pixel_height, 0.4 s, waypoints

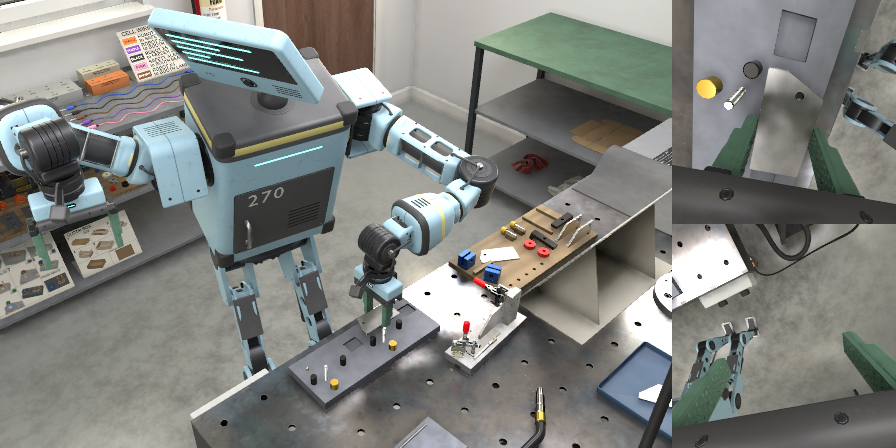R -451 700 884, 0 100 0, -88 0 -48, 110. L 75 1070 1093, 0 100 0, -64 0 77, 50. Base. Camera 1125, -1 59 80, 100 2 0

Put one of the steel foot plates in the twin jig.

R082249425 L376316048500500500490 B500500500
